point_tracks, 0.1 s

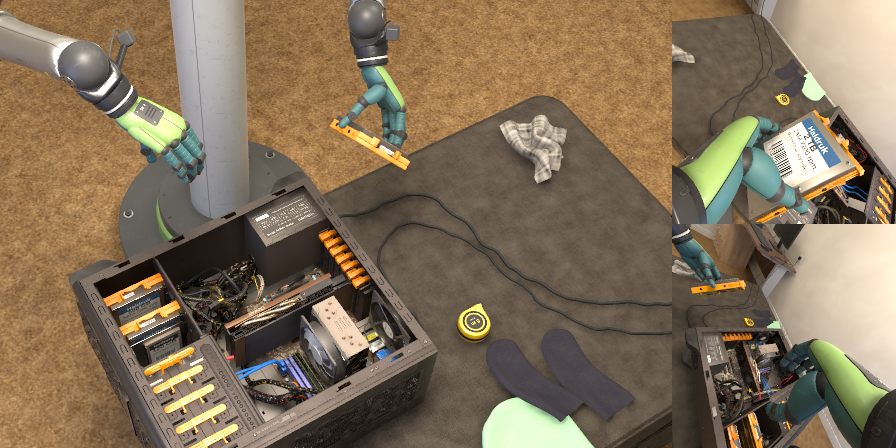R -266 -103 1621, 3 63 78, 96 20 -20, 60, tips 15 9 124, 21 84 126, 4 84 125, -12 85 122, -28 87 109. L 64 -161 1866, -43 90 -10, -81 -43 -40, 96, tips 15 14 122, 20 -104 124, 3 -104 125, -13 -103 122, -29 -101 104. Camera 2211, 5 -57 -82
0: (159.7, 106.5, 1.528)
1: (149.4, 154.9, 1.629)
2: (194.7, 164.2, 1.613)
3: (0.015, 0.009, 0.124)
4: (0.021, 0.084, 0.126)
5: (0.004, 0.084, 0.125)
6: (-0.012, 0.085, 0.122)
7: (-0.028, 0.087, 0.109)
10: (396.3, 81.1, 1.877)
11: (344.1, 122.8, 1.843)
12: (393.2, 151.8, 1.889)
13: (0.015, 0.014, 0.122)
14: (0.020, -0.104, 0.124)
15: (0.003, -0.104, 0.125)
16: (-0.013, -0.103, 0.122)
17: (-0.029, -0.101, 0.104)

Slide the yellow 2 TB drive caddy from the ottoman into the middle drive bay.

0: (168.1, 98.1, 1.525)
1: (155.5, 147.3, 1.625)
2: (202.7, 153.8, 1.615)
5: (0.004, 0.085, 0.125)
7: (-0.028, 0.088, 0.109)
10: (386.9, 86.0, 1.869)
11: (331.5, 121.8, 1.831)
12: (376.6, 154.9, 1.863)
13: (0.014, -0.043, 0.122)
14: (0.020, -0.067, 0.127)
15: (0.004, -0.086, 0.126)
16: (-0.012, -0.094, 0.124)
17: (-0.028, -0.098, 0.105)
